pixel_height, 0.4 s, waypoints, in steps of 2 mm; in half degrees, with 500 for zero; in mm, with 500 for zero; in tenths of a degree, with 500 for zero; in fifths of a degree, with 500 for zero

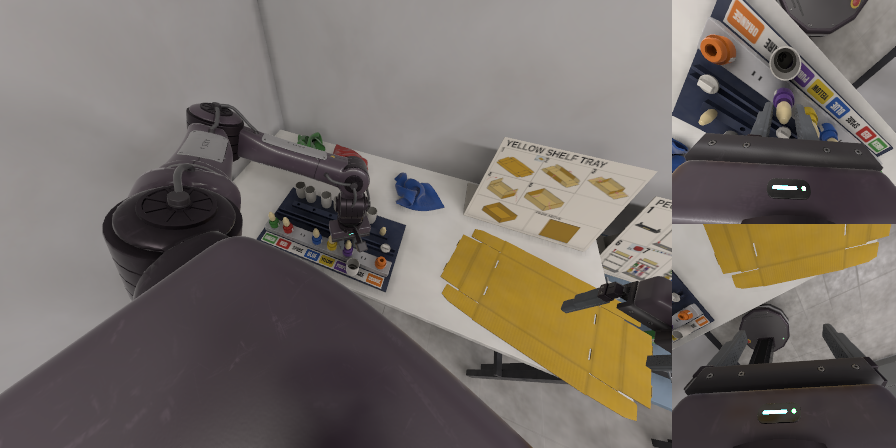R 448 402 49, 0 100 0, 72 0 -69, 110. L 38 643 338, 0 100 0, -98 0 -20, 31. Base. Head 44 57. Camera 1542, 0 84 54, 100 0 0

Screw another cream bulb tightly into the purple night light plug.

R611332570 L347243449500391501500 B500500500 E499500
